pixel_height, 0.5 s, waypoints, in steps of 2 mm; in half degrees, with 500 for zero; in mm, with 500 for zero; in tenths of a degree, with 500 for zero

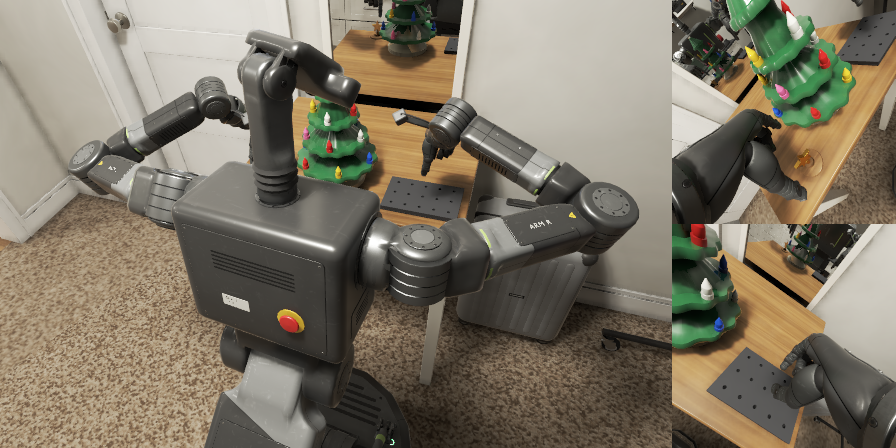R 169 683 876, -17 98 4, 22 0 97, 13, tips 15 27 124, 15 67 125, 6 43 74, -10 40 66, -21 39 60. L -211 686 962, 3 100 -3, -73 0 -69, 70, tips 15 11 123, 15 -105 124, 6 -44 74, -10 -40 66, -22 -39 60. Base. Camera 1596, -5 70 71, 100 7 0

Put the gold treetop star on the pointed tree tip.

R424164456500500500499t500500500i500500500m500500500r500499499l500500500 L271155451500469500466t500474501i500524502m500500500r500500500l500500500 B500500500
